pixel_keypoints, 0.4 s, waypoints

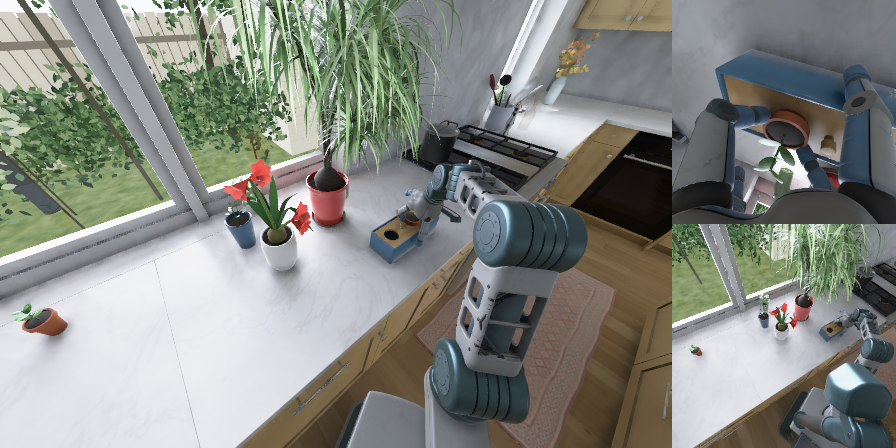R 280 -26 814, -5 35 94, -100 6 -7, 53, tips 0 -36 157, 100 0 155, 0 37 157, -98 0 156. Base. Head 30 43. Camera 1556, 0 -73 -69

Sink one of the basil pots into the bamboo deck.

R588468505583489503568490505t500511496i500500500m500480493r499500499 B500500500
